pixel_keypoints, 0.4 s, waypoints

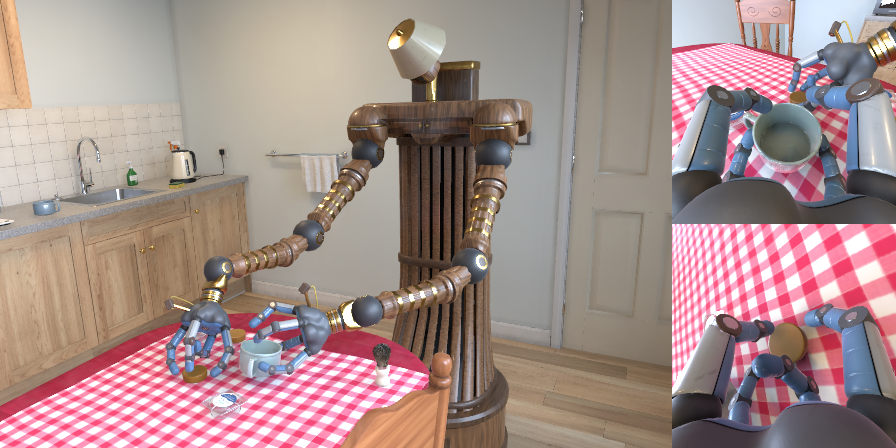R -361 372 1378, -10 85 -51, 15 52 84, 0, tips 0 -32 179, 52 0 179, 0 -26 114, -52 0 179. L -191 299 1342, -96 27 -13, -29 -82 49, 95, tips 0 54 176, 35 0 171, 15 -60 177, -75 13 179. Camera 689, -4 -97 -23

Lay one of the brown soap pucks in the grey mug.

R370648500t500500499i500500500m500500500r500500500 L469655500416635507431720492t500520503i539500507m480480502r503482499
